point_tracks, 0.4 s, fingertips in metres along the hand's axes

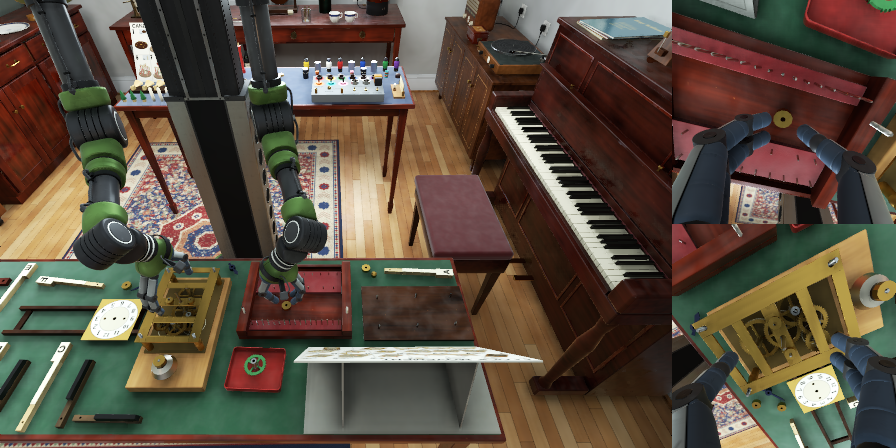R -393 155 854, 3 73 68, -34 65 -68, 102, tips 0 -60 146, 12 59 147, -12 59 147. L -134 192 922, 1 71 71, -98 13 -12, 28, tips 0 23 146, 12 -22 147, -12 -22 147. Base. Camera 1655, -1 -71 -71
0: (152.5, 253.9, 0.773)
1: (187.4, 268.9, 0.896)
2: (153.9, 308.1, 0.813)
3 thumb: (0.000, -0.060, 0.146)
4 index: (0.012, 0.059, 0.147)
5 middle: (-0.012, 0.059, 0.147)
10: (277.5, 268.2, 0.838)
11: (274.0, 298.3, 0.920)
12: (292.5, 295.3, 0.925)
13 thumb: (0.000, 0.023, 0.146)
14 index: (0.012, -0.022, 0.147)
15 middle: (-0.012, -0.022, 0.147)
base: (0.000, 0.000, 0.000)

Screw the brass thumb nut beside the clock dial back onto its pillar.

0: (140.1, 240.1, 0.783)
1: (173.5, 267.0, 0.885)
2: (146.4, 291.8, 0.822)
3 thumb: (0.000, -0.040, 0.145)
4 index: (0.012, 0.041, 0.146)
5 middle: (-0.012, 0.041, 0.146)
10: (277.4, 268.1, 0.838)
11: (274.0, 298.1, 0.920)
12: (292.5, 295.2, 0.925)
14 index: (0.012, -0.022, 0.146)
